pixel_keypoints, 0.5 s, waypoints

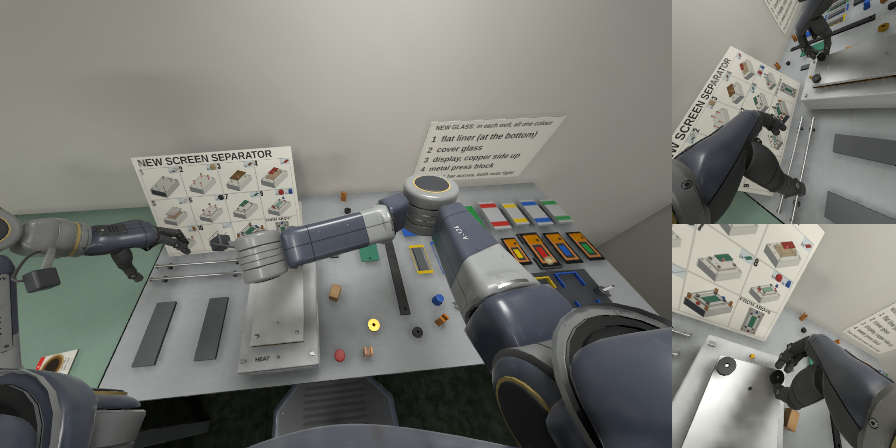R -101 86 565, 0 62 79, 21 -77 61, 22, tips 12 29 124, 25 65 125, 6 68 125, -10 42 56, -22 42 51. L -393 85 505, 0 62 78, -70 56 -45, 86, tips 15 4 125, 23 -97 126, 7 -97 125, -10 -40 66, -22 -39 60. Base. Head -6 52. Camera 623, 0 -62 -78

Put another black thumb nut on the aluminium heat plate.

R450504486456560483462534493t502495501i499506500m500503500r500499507l500498505 L287507500303577502347534498t500500500i500500500m500501500r500500500l500500500 B501500500
